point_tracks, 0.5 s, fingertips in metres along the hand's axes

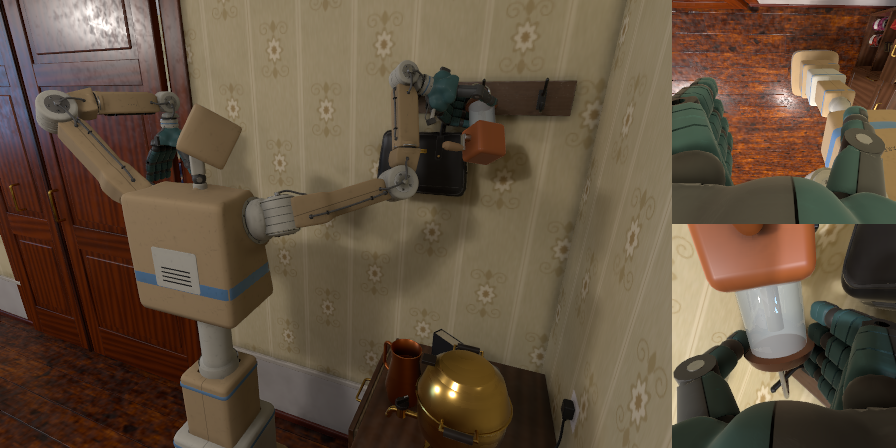R 451 -374 1173, 93 27 25, -27 3 96, 75, tips 0 -57 180, 43 43 184, 14 43 184, -14 43 184, -43 43 184. L -602 -182 1389, 0 94 33, 93 12 -34, 156, tips 0 97 180, 43 -93 183, 14 -93 183, -14 -93 183, -43 -93 183. Camera 1791, 0 -94 -33
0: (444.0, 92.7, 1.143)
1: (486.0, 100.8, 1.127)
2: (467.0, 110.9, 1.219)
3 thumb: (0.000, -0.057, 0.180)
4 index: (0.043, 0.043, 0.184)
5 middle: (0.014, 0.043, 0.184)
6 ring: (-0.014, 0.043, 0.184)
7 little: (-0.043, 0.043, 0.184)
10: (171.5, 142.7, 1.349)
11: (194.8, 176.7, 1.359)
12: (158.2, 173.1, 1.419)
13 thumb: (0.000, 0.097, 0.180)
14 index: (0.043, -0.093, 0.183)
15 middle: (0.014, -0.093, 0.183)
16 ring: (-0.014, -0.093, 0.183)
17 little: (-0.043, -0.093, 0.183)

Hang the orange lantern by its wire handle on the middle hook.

0: (444.3, 93.6, 1.142)
1: (484.7, 102.8, 1.133)
2: (468.8, 111.6, 1.210)
3 thumb: (0.000, -0.029, 0.176)
4 index: (0.043, 0.029, 0.181)
5 middle: (0.014, 0.031, 0.182)
6 ring: (-0.014, 0.029, 0.182)
7 little: (-0.043, 0.031, 0.182)
10: (171.4, 142.6, 1.349)
11: (194.7, 176.7, 1.358)
12: (158.1, 173.1, 1.418)
